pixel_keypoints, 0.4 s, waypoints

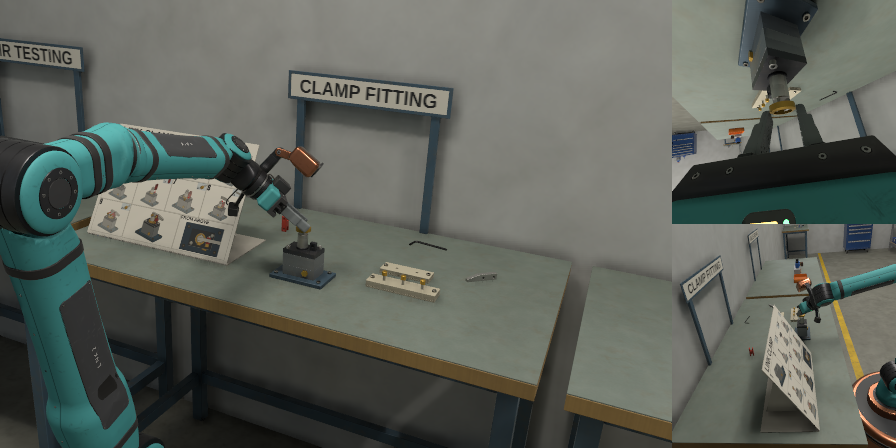R -76 -3 1456, 70 61 36, -18 -34 92, 34. Camera 1482, 5 -94 -34

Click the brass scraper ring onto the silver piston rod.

R426452502466507505464497499
